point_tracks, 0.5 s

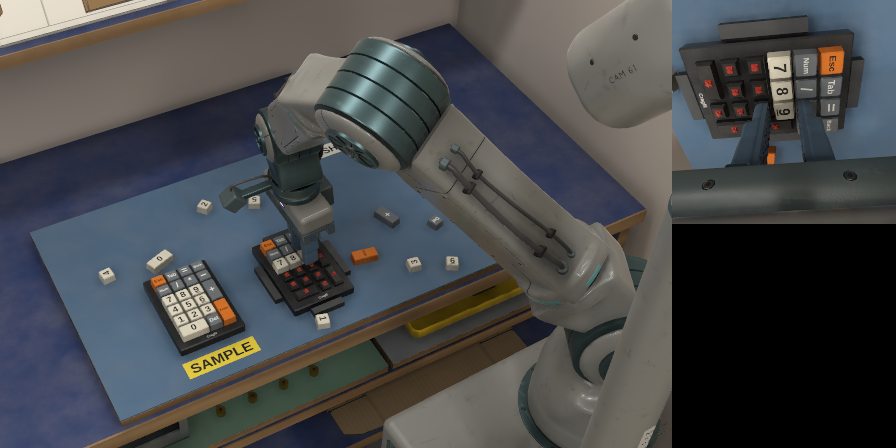R -44 32 1430, 6 65 76, -49 -64 59, 22. Camera 1104, 3 -70 -72
0: (295.8, 187.4, 1.340)
1: (310.7, 256.6, 1.418)
2: (296.2, 236.4, 1.443)

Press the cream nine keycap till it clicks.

0: (305.3, 179.4, 1.340)
1: (308.4, 248.5, 1.419)
2: (299.9, 236.8, 1.433)
